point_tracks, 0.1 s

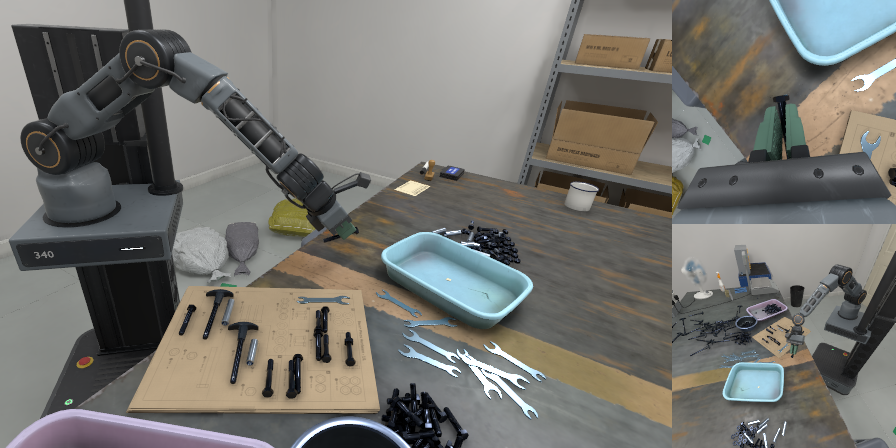R 21 12 895, 49 56 67, 40 54 -74, 9. Camera 540, 6 -88 -46
0: (317.1, 196.8, 0.815)
1: (341.7, 224.7, 0.906)
2: (346.9, 231.5, 0.885)

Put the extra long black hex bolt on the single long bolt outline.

0: (305.5, 198.9, 0.796)
1: (335.2, 230.3, 0.876)
2: (337.4, 235.6, 0.860)
